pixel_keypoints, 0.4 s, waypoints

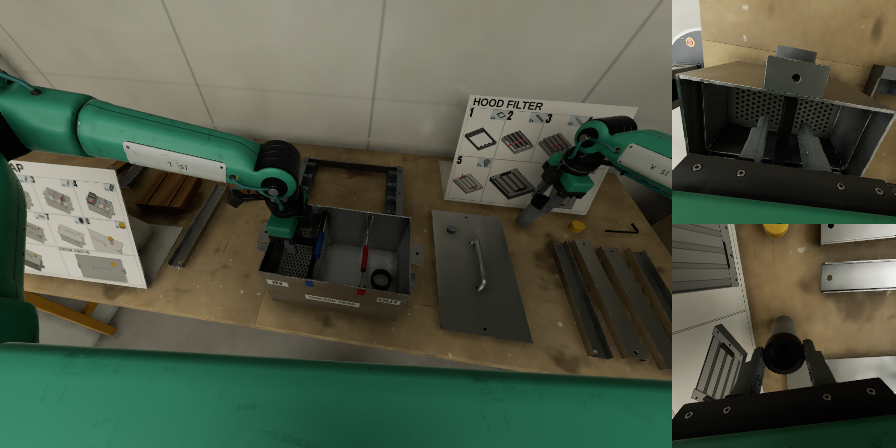R 557 -61 717, 1 59 81, -4 81 -59, 45. L -91 37 592, 1 60 80, 18 -79 59, 36. Base. Head 3 53. Camera 638, 0 -59 -80

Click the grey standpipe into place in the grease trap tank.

R750384404708432416717455420 L439429431453478441446505446 B500500500
